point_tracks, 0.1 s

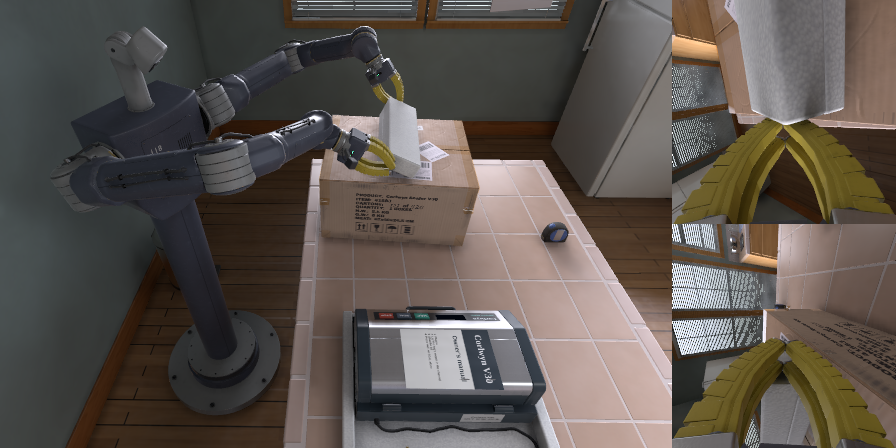R 159 -162 1174, 88 39 27, -46 62 63, 0. L 223 -428 1475, 54 77 33, -81 37 45, 0. Camera 981, 0 -74 -68
0: (354.0, 147.9, 1.142)
1: (392.6, 163.7, 1.168)
2: (388.8, 168.7, 1.180)
10: (380.5, 73.3, 1.435)
11: (394.9, 104.7, 1.479)
12: (399.8, 101.9, 1.470)

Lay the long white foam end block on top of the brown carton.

0: (353.9, 150.1, 1.150)
1: (392.3, 165.7, 1.176)
2: (388.4, 170.6, 1.189)
10: (380.3, 75.9, 1.443)
11: (394.5, 107.1, 1.488)
12: (399.5, 104.2, 1.479)
